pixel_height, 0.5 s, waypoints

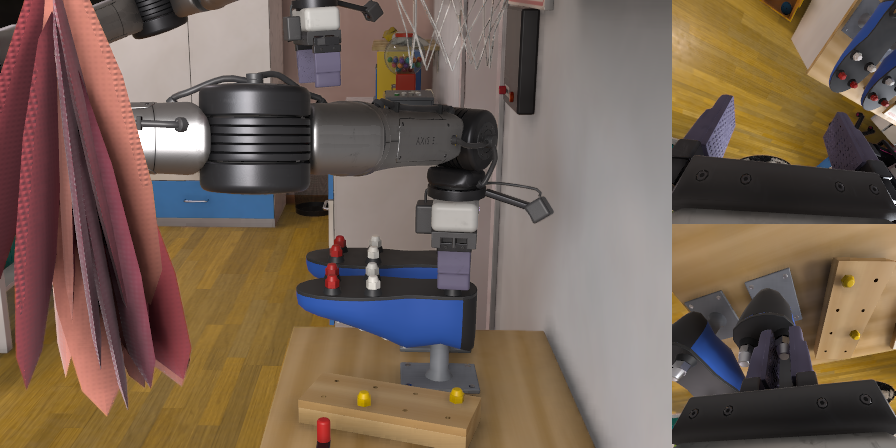R 144 350 1015, 0 100 0, -17 0 -99, 14. L -27 139 1351, 5 100 -3, 27 -4 -96, 94. Camera 500, 0 27 96, 100 1 0

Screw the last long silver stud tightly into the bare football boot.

R453275150500639500496 L318075362
